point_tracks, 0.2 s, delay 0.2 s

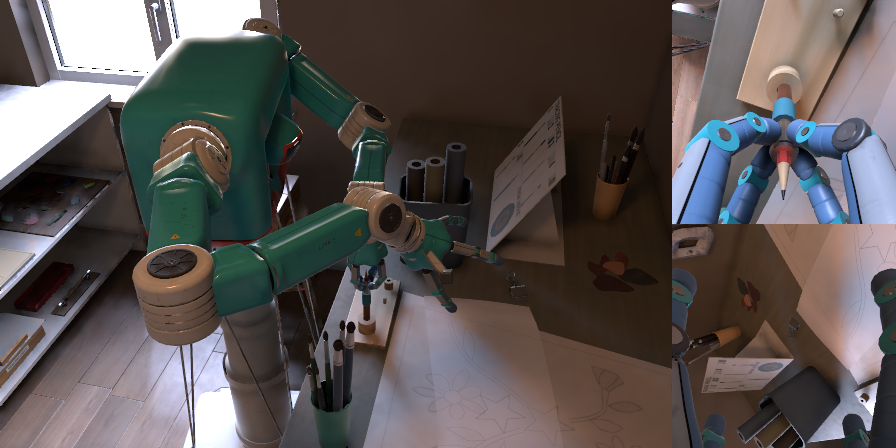R 194 63 1027, 66 37 65, -72 10 68, 126, tips 0 -73 123, 72 0 123, 0 73 123, -72 0 123. L 64 122 1338, 3 79 61, 61 -49 62, 11, tips 0 12 122, 12 0 122, 0 -12 123, -12 0 122. Base. Camera 1031, -4 -81 -59
0: (411.7, 236.0, 0.949)
1: (495.9, 259.5, 0.977)
2: (418.5, 264.9, 1.077)
3: (0.000, -0.073, 0.123)
4: (0.072, 0.000, 0.123)
5: (0.000, 0.073, 0.123)
6: (-0.072, 0.000, 0.123)
10: (365.4, 236.6, 1.265)
11: (369.5, 277.2, 1.347)
12: (361.1, 285.3, 1.328)
13: (0.000, 0.012, 0.122)
14: (0.012, 0.000, 0.122)
15: (0.000, -0.012, 0.123)
16: (-0.012, 0.000, 0.122)
base: (0.000, 0.000, 0.000)

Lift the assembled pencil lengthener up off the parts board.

0: (411.6, 235.9, 0.949)
1: (495.8, 259.4, 0.977)
2: (418.4, 264.9, 1.077)
5: (0.000, 0.073, 0.124)
10: (364.9, 237.3, 1.266)
11: (369.6, 280.2, 1.342)
12: (361.1, 283.2, 1.336)
13: (0.000, -0.008, 0.109)
14: (-0.017, 0.001, 0.101)
15: (0.000, 0.017, 0.101)
16: (0.015, 0.001, 0.103)
